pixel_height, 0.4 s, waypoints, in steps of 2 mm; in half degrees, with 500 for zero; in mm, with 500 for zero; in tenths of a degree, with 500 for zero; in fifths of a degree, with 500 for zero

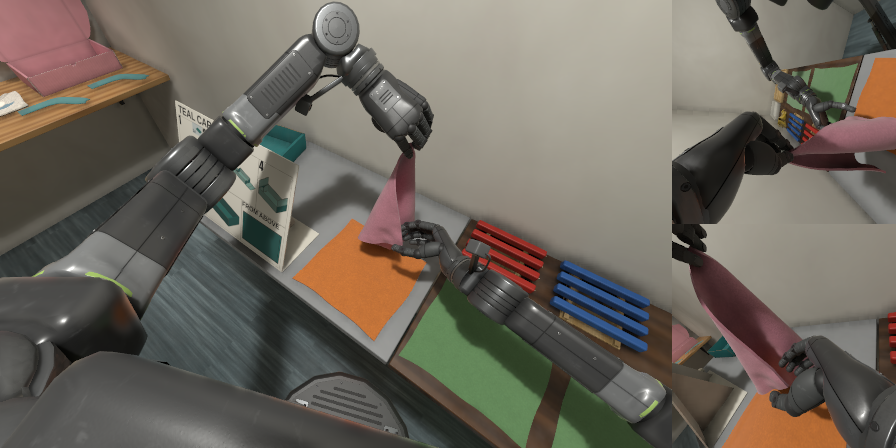R 148 517 353, -84 40 36, 41 4 91, 39, tips 15 20 124, 21 74 125, 4 74 125, -13 74 121, -28 76 109. L 136 320 425, 53 82 23, -45 5 89, 0, tips 17 -44 124, 22 -54 127, 2 -47 124, -13 -47 122, -28 -49 109. Base. Head 14 52. Camera 1442, 0 79 61, 100 0 0

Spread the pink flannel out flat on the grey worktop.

R399237462500500500499t500502500i500498500m500498500r500498500l500498500 L408147561500500500500t503467481i497525488m502507496r500500500l500500500 B500500500
